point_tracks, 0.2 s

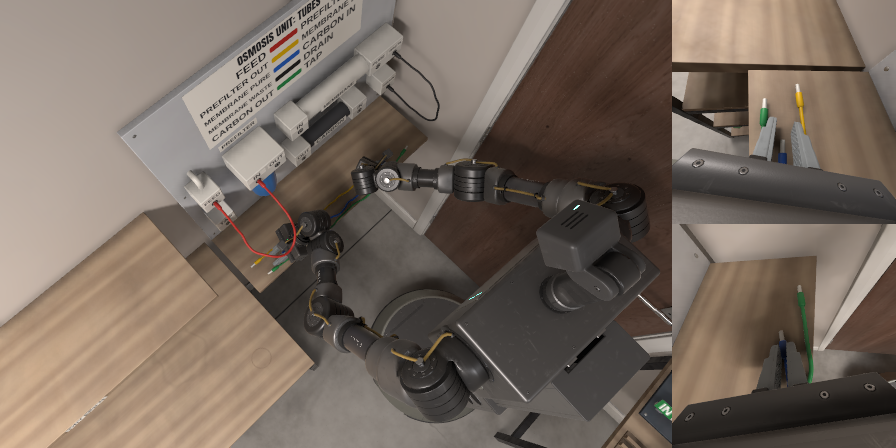R 153 -198 1585, 33 -34 88, 87 47 -14, 9. L -190 105 1484, -62 52 59, -46 -85 27, 22. Base. Camera 2321, 1 -31 -95
0: (371.5, 172.4, 1.479)
1: (376.9, 161.6, 1.587)
2: (384.7, 165.6, 1.583)
10: (296.0, 237.3, 1.414)
11: (271.4, 250.9, 1.490)
12: (277.1, 262.5, 1.479)
base: (0.000, 0.000, 0.000)

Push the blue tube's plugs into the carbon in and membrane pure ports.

0: (371.5, 172.3, 1.482)
1: (378.0, 162.2, 1.590)
2: (383.4, 165.0, 1.587)
10: (298.7, 234.9, 1.417)
11: (274.1, 248.7, 1.494)
12: (279.8, 260.3, 1.482)
